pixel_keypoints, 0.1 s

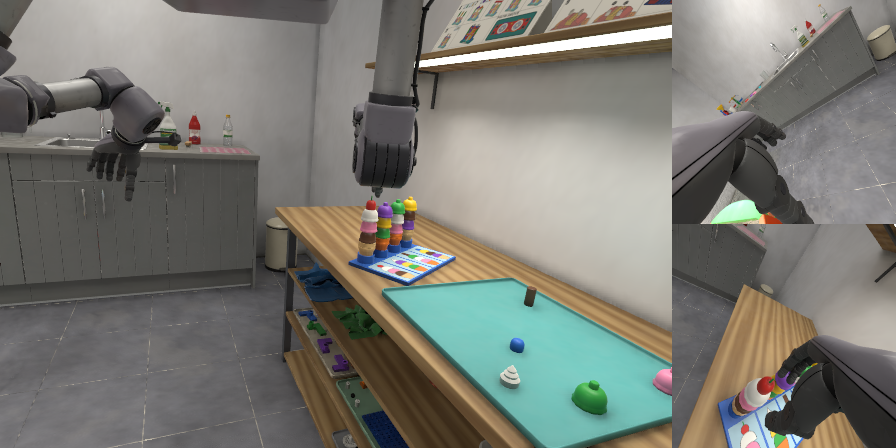R 114 -94 1116, -8 96 27, 7 -27 96, 47, tips 15 15 125, 23 77 125, 5 77 126, -11 40 64, -27 38 58. L -492 -88 932, -29 90 34, 62 44 -65, 96, tips 15 12 123, 26 -105 124, 5 -106 125, -16 -106 122, -40 -102 103. Base. Camera 1211, 8 -96 -27

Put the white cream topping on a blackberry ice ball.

R557386448548459440554450458t500489500i501511500m500511499r500500502l500500502 L292366499 B500500500
